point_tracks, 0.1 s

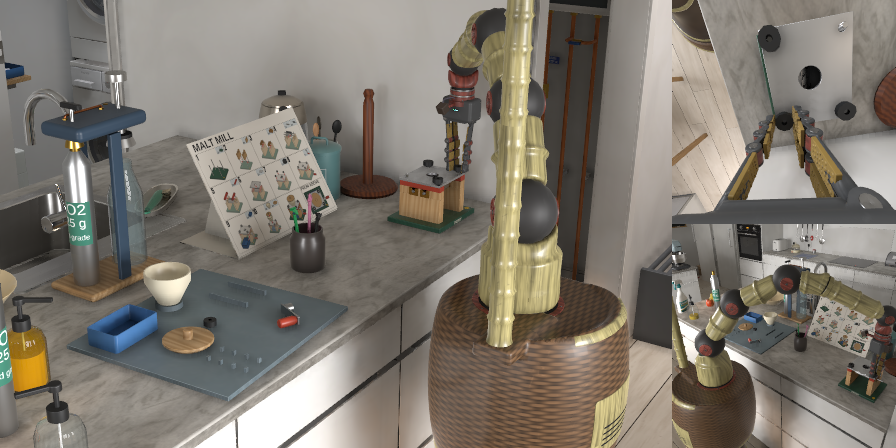R 324 -160 2726, 0 93 37, -74 -25 62, 26. Base. Camera 990, 0 -93 -36
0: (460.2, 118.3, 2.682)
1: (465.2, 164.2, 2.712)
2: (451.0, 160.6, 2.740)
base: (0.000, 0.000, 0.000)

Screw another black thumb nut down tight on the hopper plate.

0: (459.6, 118.3, 2.682)
1: (460.6, 164.5, 2.709)
2: (454.7, 160.2, 2.743)
